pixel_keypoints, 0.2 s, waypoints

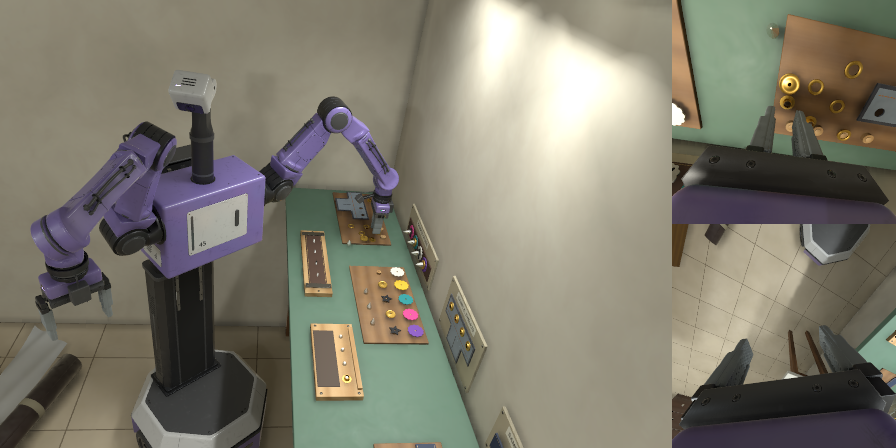R -504 189 991, -12 83 55, 72 -31 63, 94. L 149 15 1884, -13 83 54, -10 -55 83, 27. Base. Camera 1099, 12 -83 -55

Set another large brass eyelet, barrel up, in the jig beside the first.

R235572500 L544467506537502506539514506 B500500499
